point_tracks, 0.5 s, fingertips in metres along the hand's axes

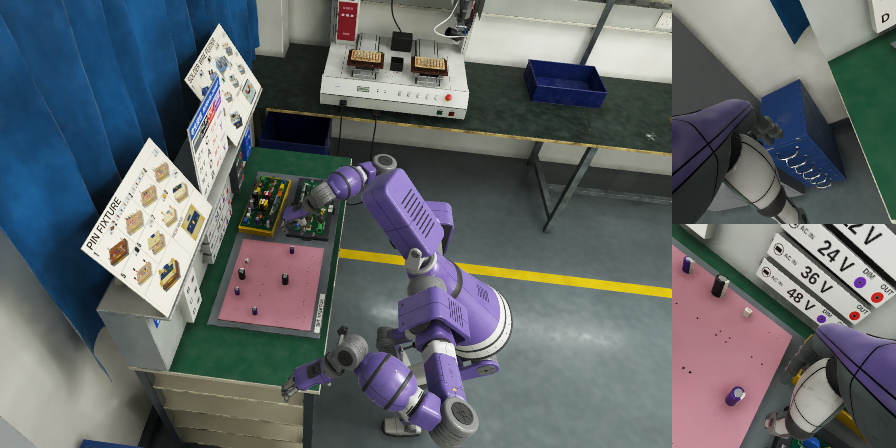R -161 29 1841, -6 67 74, -100 -9 0, 22, tips 15 21 124, 16 73 125, 6 44 75, -10 40 66. L -79 447 1330, -6 67 74, 98 -10 17, 96, tips 15 12 123, 21 -106 124, 4 -106 125, -13 -107 122. Base. Camera 1480, 6 -68 -73
0: (292.4, 208.9, 1.752)
1: (298.2, 231.1, 1.841)
2: (287.1, 230.2, 1.841)
3 thumb: (0.015, 0.021, 0.124)
4 index: (0.016, 0.073, 0.125)
5 middle: (0.006, 0.044, 0.075)
6 ring: (-0.010, 0.040, 0.066)
10: (307.0, 365.6, 1.241)
11: (327.1, 382.2, 1.339)
12: (285.3, 389.0, 1.320)
13 thumb: (0.015, 0.012, 0.123)
14 index: (0.021, -0.106, 0.124)
15 middle: (0.004, -0.106, 0.125)
16 ring: (-0.013, -0.107, 0.122)
base: (0.000, 0.000, 0.000)

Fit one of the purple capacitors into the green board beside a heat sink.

0: (276.7, 232.7, 1.666)
1: (283.5, 255.1, 1.755)
2: (271.8, 253.9, 1.755)
4 index: (0.015, 0.072, 0.125)
6 ring: (-0.010, 0.040, 0.067)
10: (307.0, 365.6, 1.241)
11: (327.1, 382.2, 1.339)
12: (285.3, 388.9, 1.320)
